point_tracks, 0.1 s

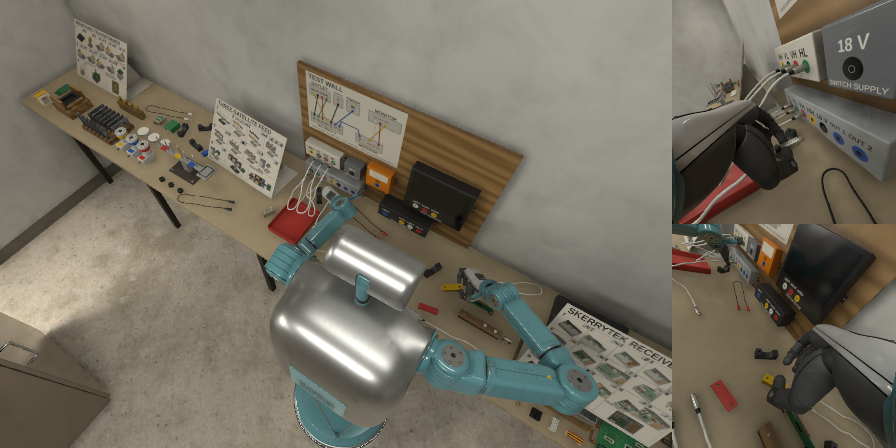R 427 220 1329, -26 51 82, 3 -84 54, 10, tips 18 29 106, 18 65 108, 6 43 74. L -10 -117 1656, 13 9 99, 76 63 -16, 0, tips 18 -35 106, 20 -56 108, 7 -45 63. Base. Camera 1418, 1 -54 -84
0: (477.5, 272.3, 1.230)
1: (458.5, 290.5, 1.320)
2: (457.3, 282.3, 1.337)
3: (0.018, 0.029, 0.106)
4: (0.018, 0.065, 0.108)
5: (0.006, 0.043, 0.074)
10: (328.8, 191.0, 1.537)
11: (334.5, 197.3, 1.654)
12: (331.0, 194.4, 1.657)
13: (0.018, -0.035, 0.106)
14: (0.020, -0.056, 0.108)
15: (0.007, -0.045, 0.063)
base: (0.000, 0.000, 0.000)

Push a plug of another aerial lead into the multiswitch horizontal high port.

0: (477.5, 272.4, 1.230)
1: (458.5, 290.5, 1.320)
2: (457.3, 282.4, 1.336)
3: (0.018, 0.029, 0.107)
4: (0.018, 0.065, 0.107)
10: (330.4, 188.0, 1.559)
11: (335.0, 193.9, 1.677)
12: (331.3, 191.3, 1.679)
13: (0.020, -0.053, 0.095)
14: (0.022, -0.039, 0.096)
15: (0.007, -0.044, 0.064)
